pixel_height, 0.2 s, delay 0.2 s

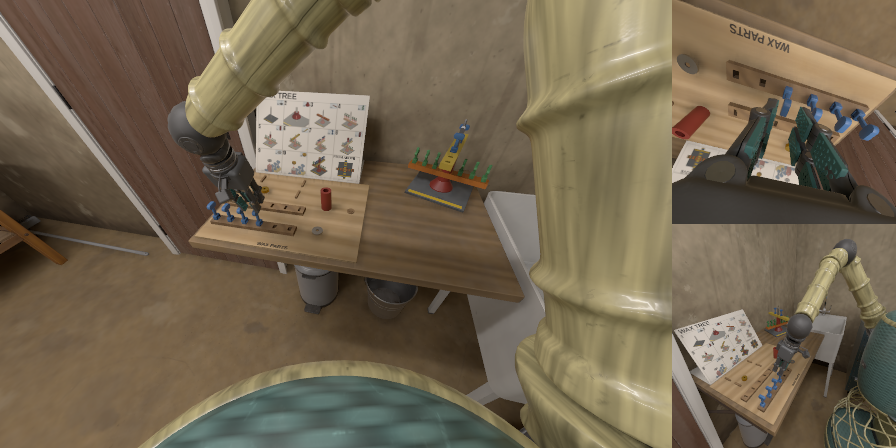R -226 366 474, 6 94 33, -98 0 18, 26. Base. Camera 478, 0 69 72, 100 0 0

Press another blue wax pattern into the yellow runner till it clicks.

R252203100500500500500 B500500500
